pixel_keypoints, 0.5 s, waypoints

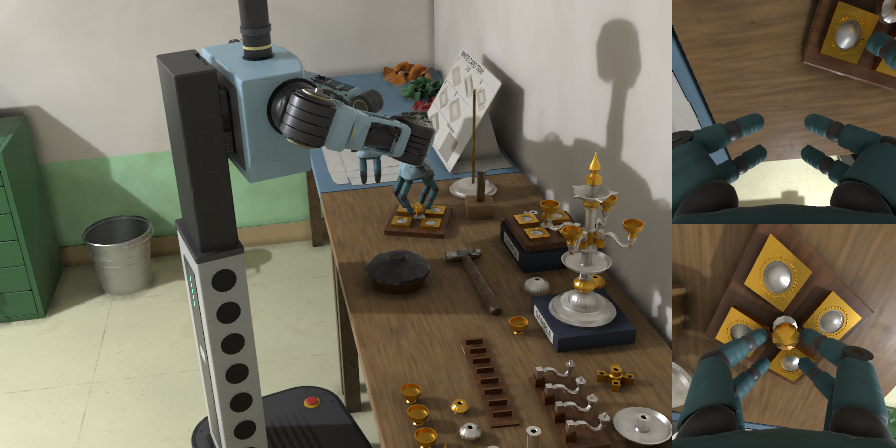R 210 -53 2130, 6 89 45, -93 22 -31, 34, tips 19 -25 131, 19 25 131, -19 24 131, -19 -25 131. L 95 -115 2211, 6 89 44, -1 44 -90, 34, tips 19 25 110, 19 -25 109, -19 -25 110, -19 25 110. Base. Camera 967, -6 -89 -45

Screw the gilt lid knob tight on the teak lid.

R574410494574465503573480486t500500500i500500500m500499500r500500500 L532374500534441502533431498t500501501i500500500m500500500r500500500 B500500500
